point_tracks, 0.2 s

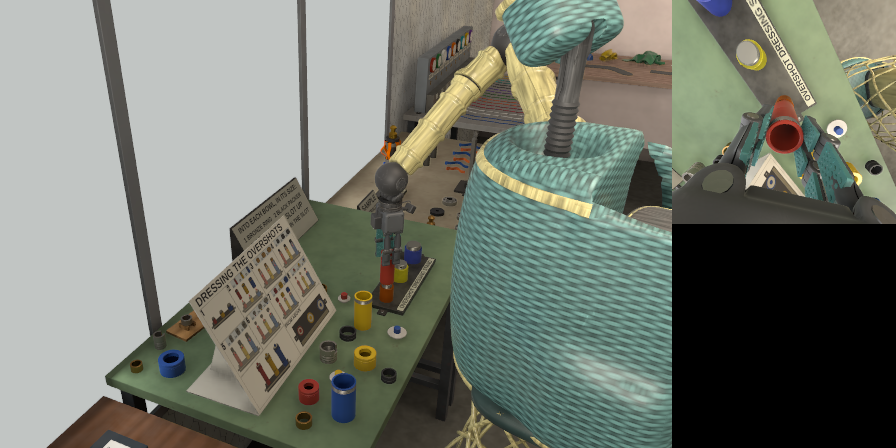R 144 84 1746, 0 88 48, 29 46 -84, 39. Base. Camera 1064, 0 -88 -47
0: (388.6, 215.3, 1.689)
1: (383.0, 248.1, 1.771)
2: (390.5, 258.7, 1.722)
base: (0.000, 0.000, 0.000)

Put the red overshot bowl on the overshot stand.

0: (389.0, 216.5, 1.691)
1: (384.0, 250.1, 1.770)
2: (390.1, 258.9, 1.729)
